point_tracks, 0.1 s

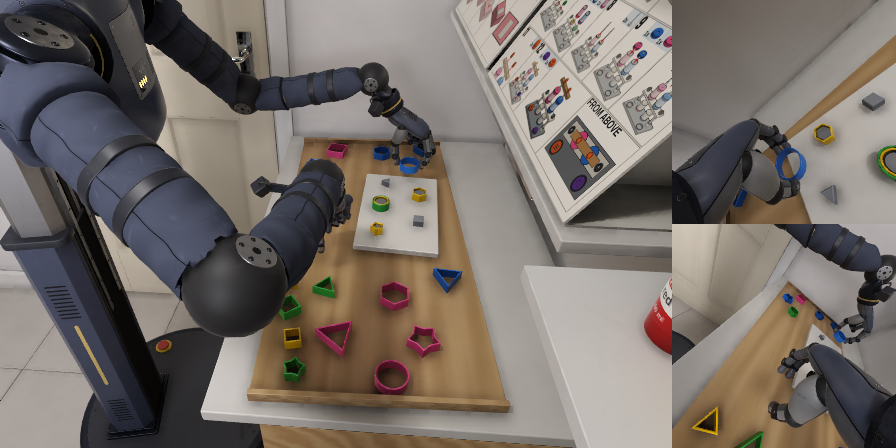R -27 24 906, 0 78 62, 10 -62 78, 43, tips 15 18 125, 24 75 125, 7 75 125, -10 41 66, -22 40 59. L 184 -154 1133, 0 78 62, -99 -10 13, 41, tips 15 -16 124, 24 -73 125, 6 -72 125, -10 -40 59, -21 -40 54. Base. Camera 660, 0 -79 -62
0: (320.1, 184.5, 0.831)
1: (319.5, 245.8, 0.881)
2: (323.4, 225.5, 0.930)
3: (0.015, 0.018, 0.125)
4: (0.024, 0.075, 0.125)
5: (0.007, 0.075, 0.125)
6: (-0.010, 0.041, 0.066)
7: (-0.022, 0.040, 0.059)
10: (414.7, 115.3, 1.059)
11: (397.1, 159.5, 1.137)
12: (422.1, 161.6, 1.129)
13: (0.015, -0.016, 0.124)
14: (0.024, -0.073, 0.125)
15: (0.006, -0.072, 0.125)
16: (-0.010, -0.040, 0.059)
17: (-0.021, -0.040, 0.054)
base: (0.000, 0.000, 0.000)

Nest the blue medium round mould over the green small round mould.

0: (299.7, 195.4, 0.806)
1: (301.6, 258.0, 0.856)
2: (304.1, 236.3, 0.905)
7: (-0.022, 0.040, 0.060)
10: (403.5, 123.7, 1.025)
11: (389.5, 168.4, 1.105)
12: (408.6, 171.6, 1.093)
13: (0.016, -0.029, 0.122)
14: (0.023, -0.066, 0.124)
15: (0.006, -0.067, 0.124)
16: (-0.010, -0.040, 0.058)
17: (-0.021, -0.041, 0.052)
base: (0.000, 0.000, 0.001)
